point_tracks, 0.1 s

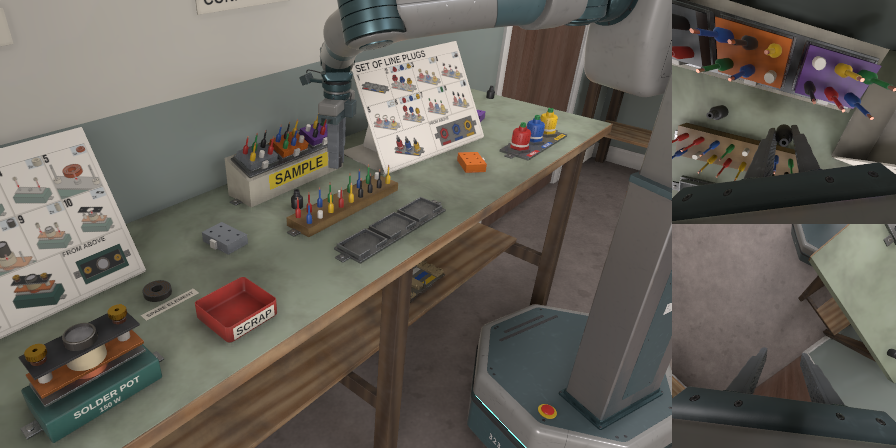R 954 -632 1928, 0 86 52, -100 -1 1, 62. L 1 -160 1389, -1 86 51, 35 -48 80, 28. Base. Camera 651, 0 -86 -52
0: (617.1, 5.7, 1.866)
1: (619.8, 42.1, 1.928)
2: (596.3, 42.0, 1.929)
10: (335.8, 113.6, 1.328)
11: (338.6, 155.7, 1.409)
12: (331.9, 163.1, 1.370)
base: (0.000, 0.000, 0.000)

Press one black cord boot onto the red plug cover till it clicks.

0: (616.9, 5.9, 1.867)
1: (619.6, 42.3, 1.929)
2: (596.1, 42.2, 1.930)
10: (361.5, 106.3, 1.355)
11: (360.2, 148.4, 1.433)
12: (359.9, 154.6, 1.399)
